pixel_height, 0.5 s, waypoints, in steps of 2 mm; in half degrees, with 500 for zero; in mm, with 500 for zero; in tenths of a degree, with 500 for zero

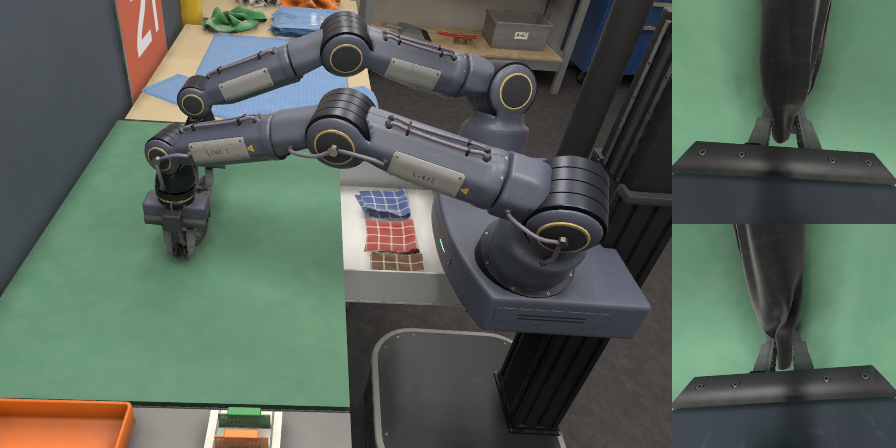R -250 690 988, -3 100 0, -100 -3 1, 18. L -250 690 781, -3 100 0, 100 3 -1, 28. Base. Camera 1443, 5 61 79, 100 -7 0

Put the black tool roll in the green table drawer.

R201189375500500500486 L181249375500500500482 B500500500
